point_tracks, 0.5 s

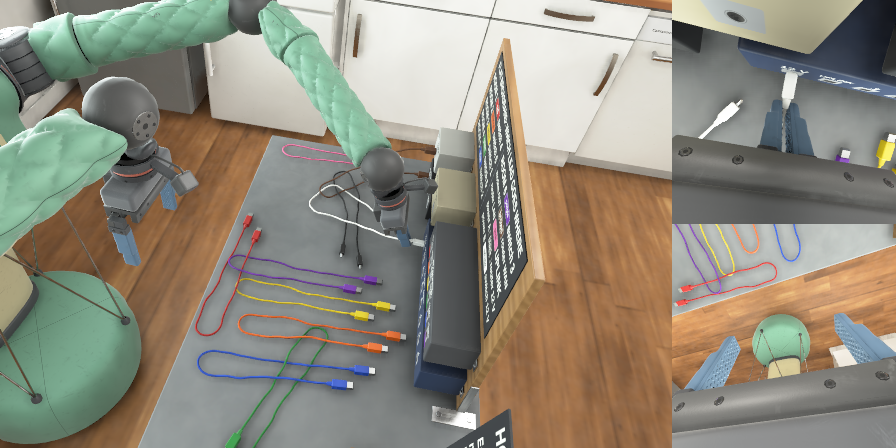R -282 7 783, -8 69 72, -23 69 -68, 110. L 158 35 1168, 31 70 64, -17 71 -69, 6. Camera 902, 8 -69 -72
0: (134.9, 167.3, 0.696)
1: (169.7, 199.3, 0.827)
2: (129.3, 258.9, 0.738)
10: (391.8, 200.2, 1.091)
11: (404.1, 242.6, 1.159)
12: (404.9, 234.3, 1.177)

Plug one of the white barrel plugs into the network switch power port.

0: (135.9, 167.9, 0.697)
1: (170.4, 199.7, 0.828)
2: (130.2, 259.4, 0.739)
10: (396.3, 201.0, 1.092)
11: (409.2, 242.4, 1.162)
12: (409.8, 236.0, 1.176)
